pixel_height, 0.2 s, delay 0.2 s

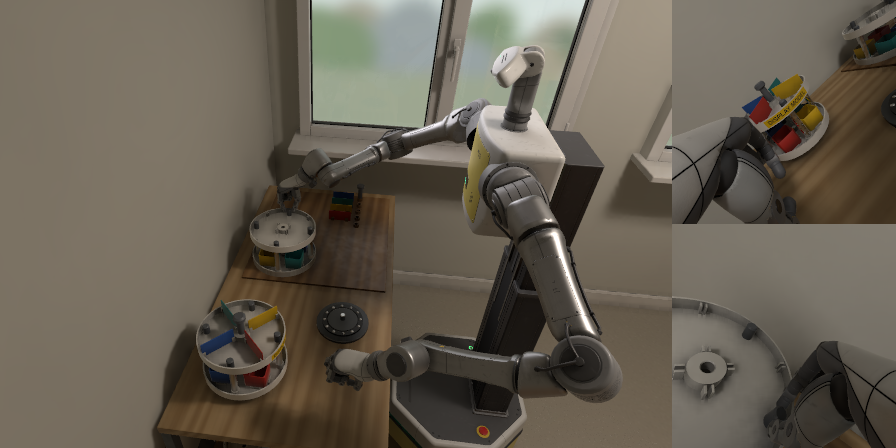R -158 970 1406, -1 100 0, -99 -1 11, 5, tips 16 36 134, 17 66 136, 7 49 68, -11 46 60. L 36 981 669, -20 98 8, 90 21 -38, 12, tips 16 -31 122, 18 -72 124, 7 -47 80, -11 -43 71. Base. Camera 1129, 1 59 80, 100 -2 0

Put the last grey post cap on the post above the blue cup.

R288207161500500500504t500497500i500503500m500500500r500499500 L341379148500500500499t500501500i500500500m500499500r500500500 B500500500
